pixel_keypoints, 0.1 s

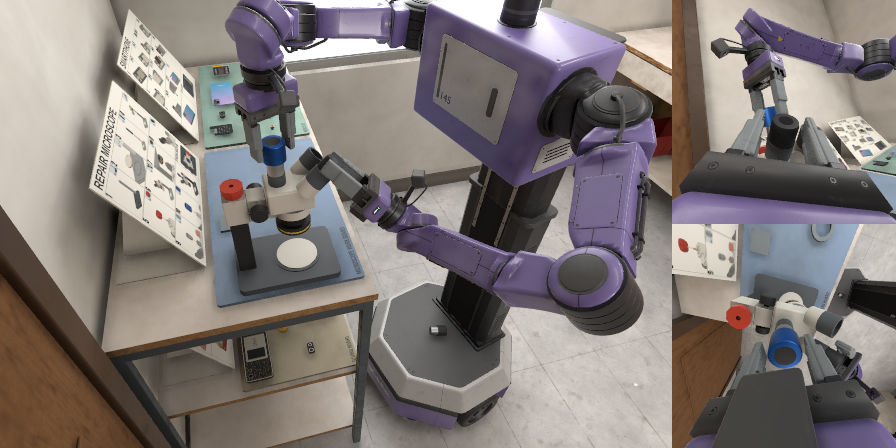R -112 -137 787, 0 72 70, 78 -44 45, 55. L -7 -108 812, -78 -61 -17, 11 -40 91, 52. Base. Camera 1607, 0 -72 -70

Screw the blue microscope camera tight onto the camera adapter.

R429288499422392504450374494 L545470500 B500500500
